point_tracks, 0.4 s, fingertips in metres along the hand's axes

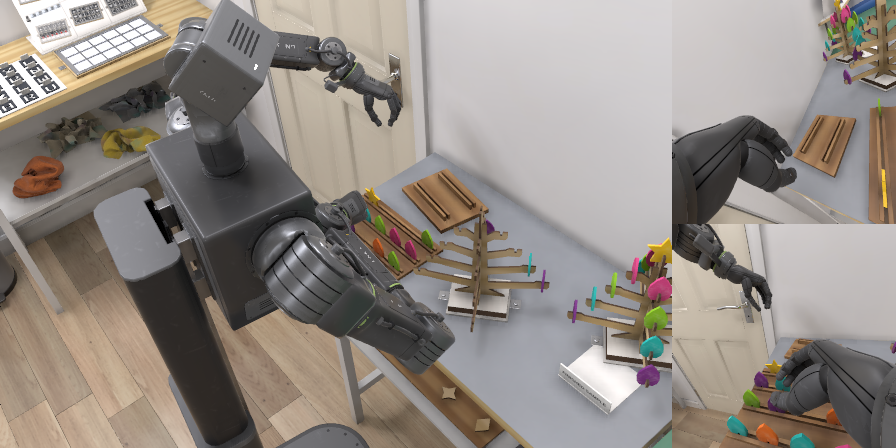R 10 -40 1519, -24 7 97, 84 -48 24, 14, tips 11 28 104, 17 55 105, 3 55 105, -10 61 102, -23 63 92. L 112 -239 1626, 21 82 53, -97 10 24, 14, tips 10 -28 104, 18 -55 105, 3 -54 105, -10 -61 102, -23 -63 92. Base. Camera 1139, -13 -72 -69
0: (354.4, 199.0, 1.403)
1: (333.2, 208.6, 1.515)
2: (346.4, 201.1, 1.523)
3 thumb: (0.011, 0.028, 0.104)
4 index: (0.017, 0.055, 0.105)
5 middle: (0.003, 0.055, 0.105)
6 ring: (-0.010, 0.061, 0.102)
7 little: (-0.023, 0.063, 0.092)
10: (373.5, 72.7, 1.563)
11: (375.7, 121.8, 1.630)
12: (389.9, 119.9, 1.622)
13 thumb: (0.010, -0.028, 0.104)
14 index: (0.018, -0.055, 0.105)
15 middle: (0.003, -0.054, 0.105)
16 ring: (-0.010, -0.061, 0.102)
17 little: (-0.023, -0.063, 0.092)
base: (0.000, 0.000, 0.000)

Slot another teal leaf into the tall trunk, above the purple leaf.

0: (336.1, 209.0, 1.423)
1: (317.8, 216.5, 1.536)
2: (331.2, 209.1, 1.544)
10: (373.7, 72.8, 1.563)
11: (375.9, 121.8, 1.630)
12: (390.1, 119.9, 1.622)
16 ring: (-0.010, -0.062, 0.102)
17 little: (-0.023, -0.064, 0.092)
